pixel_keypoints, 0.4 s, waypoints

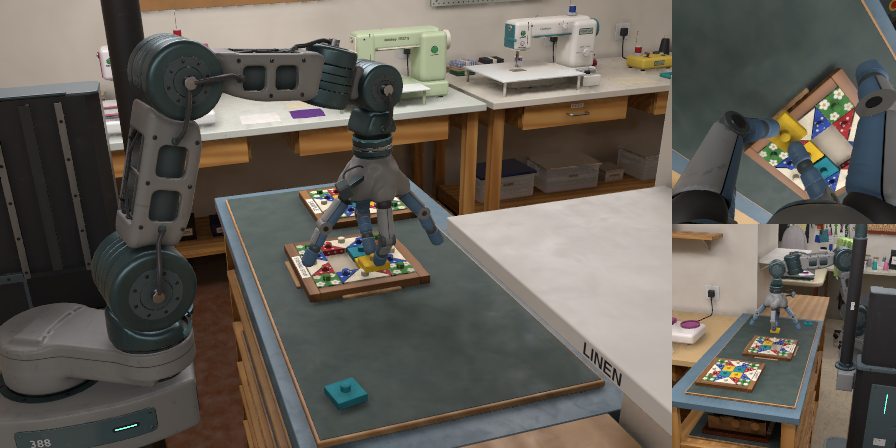R 61 42 1093, 4 92 38, -30 -35 89, 21, tips 0 -20 157, 108 0 150, 0 20 158, -106 0 151. Base. Camera 547, -4 -92 -39

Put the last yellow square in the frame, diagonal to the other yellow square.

R507414572512518577507509563t500504498i500500500m500493497r500500500 B500500500
